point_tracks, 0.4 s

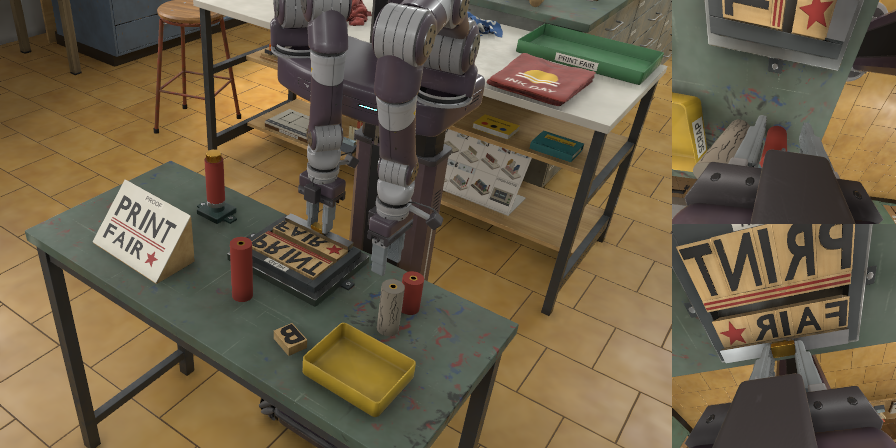R -36 -2 1545, -6 82 57, -81 -37 45, 31. L 105 78 1408, -6 83 56, 59 -42 68, 49. Base. Camera 937, 5 -83 -56
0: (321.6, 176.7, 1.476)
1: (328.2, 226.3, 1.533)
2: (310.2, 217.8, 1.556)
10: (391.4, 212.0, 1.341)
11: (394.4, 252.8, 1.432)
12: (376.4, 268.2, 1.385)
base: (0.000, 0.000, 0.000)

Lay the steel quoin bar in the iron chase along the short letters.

0: (318.1, 179.0, 1.467)
1: (319.4, 226.1, 1.531)
2: (312.2, 222.7, 1.540)
10: (391.4, 212.0, 1.341)
11: (394.3, 252.8, 1.432)
12: (376.4, 268.1, 1.385)
